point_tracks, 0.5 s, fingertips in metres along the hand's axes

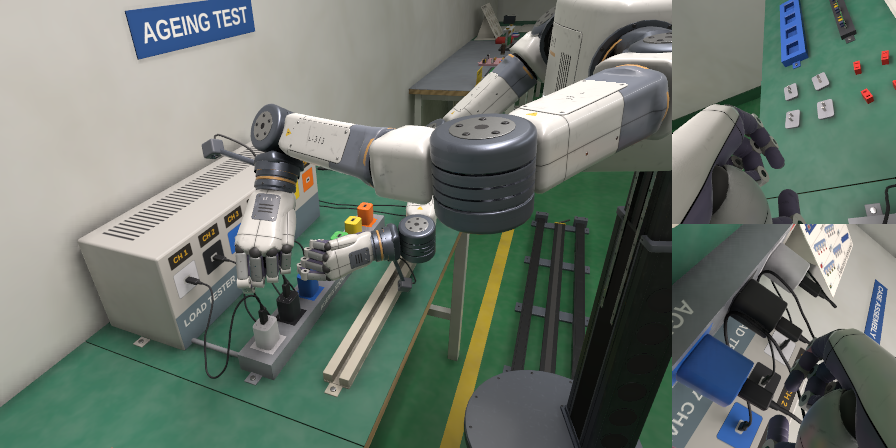R -62 64 892, -83 -13 54, -53 46 -71, 12, tips 18 28 107, 17 66 107, 7 43 73, -10 41 63, -21 39 59. L -116 87 669, -5 87 50, 13 -49 86, 10, tips 18 -29 107, 18 -65 108, 6 -44 74, -10 -40 66, -21 -40 59. Base. Camera 608, -7 -87 -49
0: (355.8, 266.7, 0.828)
1: (308.0, 251.6, 0.904)
2: (298.7, 259.8, 0.881)
3 thumb: (0.018, 0.028, 0.107)
4 index: (0.017, 0.066, 0.107)
5 middle: (0.007, 0.043, 0.073)
6 ring: (-0.010, 0.041, 0.063)
7 little: (-0.021, 0.039, 0.059)
10: (253.1, 210.1, 0.609)
11: (259.2, 275.7, 0.682)
12: (253.5, 287.9, 0.656)
13 thumb: (0.018, -0.029, 0.107)
14 index: (0.018, -0.065, 0.108)
15 middle: (0.006, -0.044, 0.074)
16 ring: (-0.010, -0.040, 0.066)
17 little: (-0.021, -0.040, 0.059)
base: (0.000, 0.000, 0.000)

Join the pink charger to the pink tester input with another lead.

0: (384.7, 256.6, 0.796)
1: (334.3, 255.4, 0.879)
2: (326.7, 264.5, 0.857)
4 index: (0.017, 0.065, 0.108)
5 middle: (0.006, 0.043, 0.074)
6 ring: (-0.010, 0.041, 0.066)
7 little: (-0.021, 0.039, 0.060)
10: (253.2, 210.6, 0.609)
11: (259.3, 276.0, 0.682)
12: (253.6, 288.4, 0.656)
